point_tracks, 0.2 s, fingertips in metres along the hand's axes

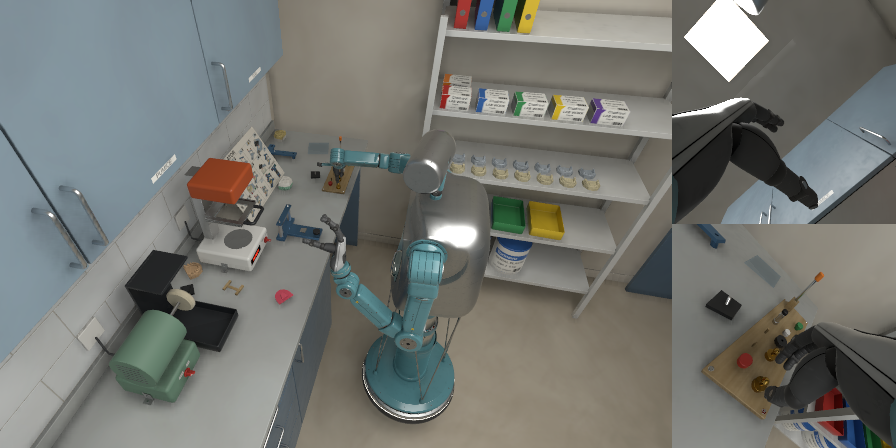R 13 -234 2024, 1 73 68, 20 -67 71, 36, tips 15 21 124, 24 72 125, 6 73 125. L -62 20 1210, -82 -56 -16, -52 59 61, 96, tips 15 12 123, 21 -106 124, 4 -106 125. Base. Camera 2183, -1 -73 -68
0: (337.5, 156.9, 1.942)
1: (336.5, 180.1, 2.004)
2: (338.6, 173.6, 2.044)
3 thumb: (0.015, 0.021, 0.124)
4 index: (0.024, 0.072, 0.125)
5 middle: (0.006, 0.073, 0.125)
10: (346.7, 251.1, 1.229)
11: (305.3, 240.4, 1.246)
12: (324.3, 217.9, 1.175)
13 thumb: (0.015, 0.012, 0.123)
14 index: (0.021, -0.106, 0.124)
15 middle: (0.004, -0.106, 0.125)
base: (0.000, 0.000, 0.000)

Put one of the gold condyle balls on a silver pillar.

0: (337.6, 160.3, 1.955)
1: (336.7, 183.4, 2.016)
2: (338.8, 176.9, 2.056)
4 index: (0.023, 0.071, 0.125)
5 middle: (0.006, 0.072, 0.125)
10: (346.7, 251.1, 1.230)
11: (305.3, 240.4, 1.246)
12: (324.3, 217.9, 1.175)
